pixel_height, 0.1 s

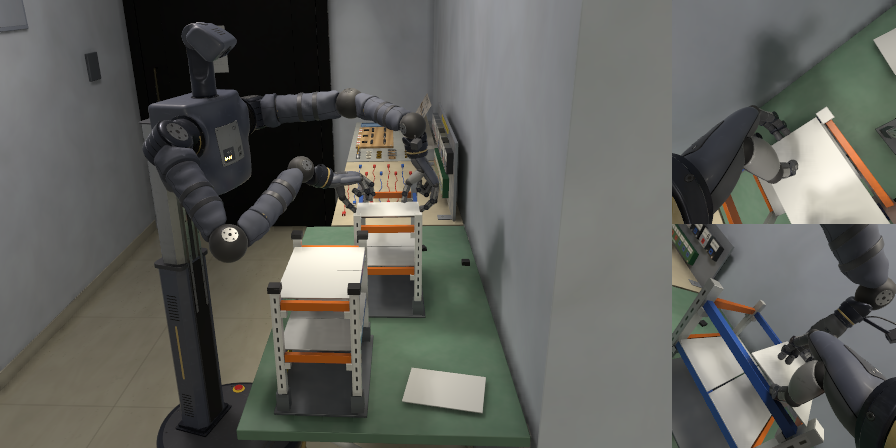R 51 582 1682, 45 89 9, 79 -45 42, 40, tips 15 19 125, 24 74 125, 6 74 125, -10 40 66, -21 39 60. L 202 580 1655, -46 89 0, -88 -46 8, 40, tips 15 -19 124, 24 -74 125, 6 -74 125, -10 -40 66, -21 -39 60. Base. Camera 903, -1 36 93, 100 4 0

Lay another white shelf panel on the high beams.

R361205312500500499485t496510499i500500500r500500499l500500500 L412206312500500501485t500500500i500505500m500505499r500500500l500500500 B500500500
